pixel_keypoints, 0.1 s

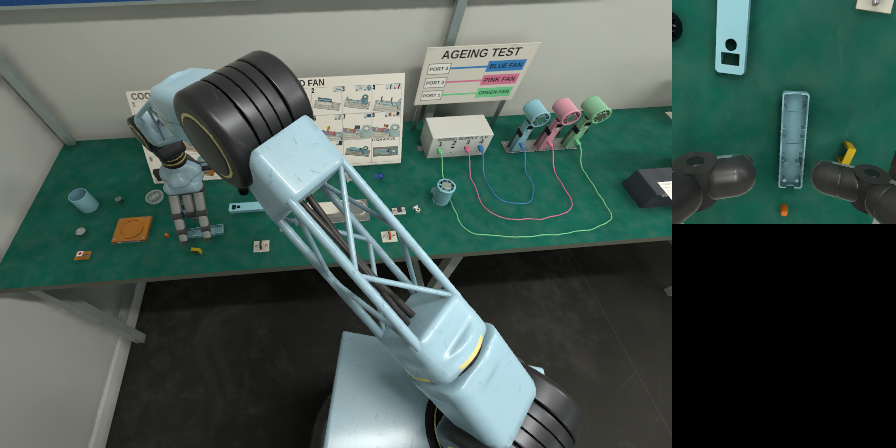R -391 -57 938, 1 56 83, 16 82 -55, 36, tips 0 -31 158, 30 125 156, 0 28 160, -30 125 156. Camera 878, 0 -55 -83

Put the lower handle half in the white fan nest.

R353437525t500501500i500500500m500500500r500500500
